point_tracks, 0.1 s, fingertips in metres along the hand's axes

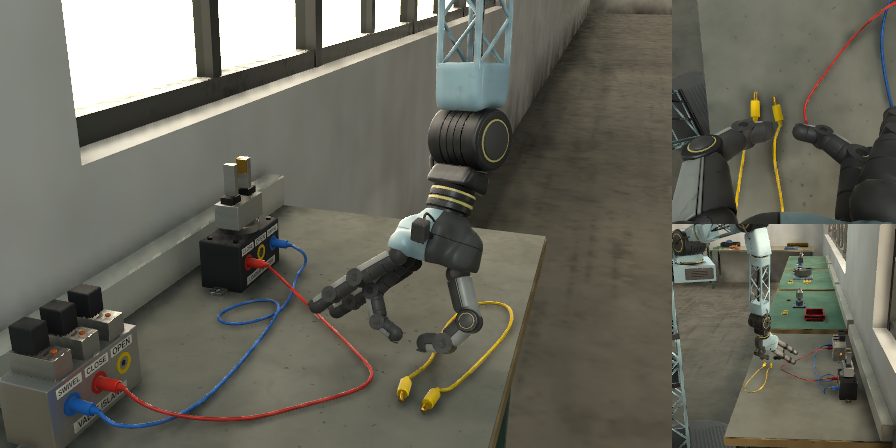R 92 154 922, -30 95 -6, -86 -24 45, 21, tips 0 -23 158, 30 125 157, 0 21 160, -30 123 158. Camera 514, 0 -94 -34
0: (434.1, 253.6, 0.929)
1: (421.6, 348.6, 0.913)
2: (392.7, 338.6, 0.931)
3 thumb: (0.000, -0.023, 0.158)
4 index: (0.030, 0.125, 0.157)
5 middle: (0.000, 0.021, 0.160)
6 ring: (-0.030, 0.123, 0.158)

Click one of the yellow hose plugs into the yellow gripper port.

0: (433.3, 255.5, 0.931)
1: (421.6, 350.5, 0.914)
2: (392.5, 340.7, 0.932)
3 thumb: (0.000, -0.024, 0.158)
5 middle: (0.000, 0.020, 0.160)
6 ring: (-0.030, 0.125, 0.157)
